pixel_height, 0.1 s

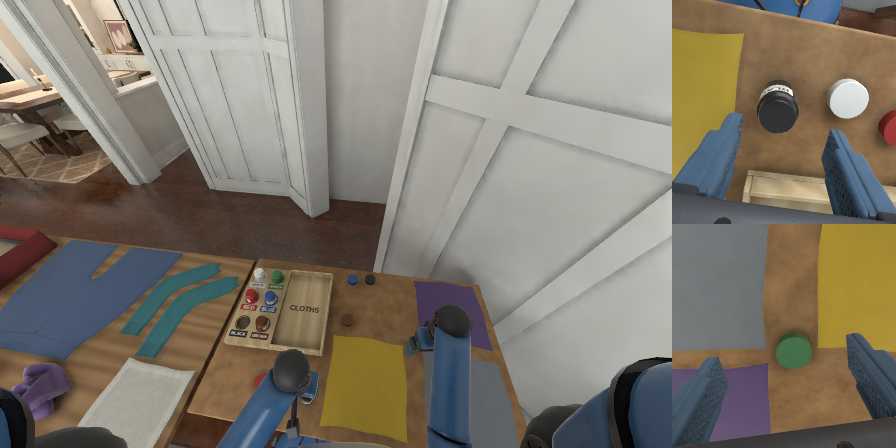R 274 758 214, 0 100 0, -100 0 -4, 94. L -94 764 116, -1 100 0, -99 0 15, 64. Base. Camera 874, 0 71 71, 100 0 0

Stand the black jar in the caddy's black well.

R424349117500500500500 L301389110500500500500 B500501500
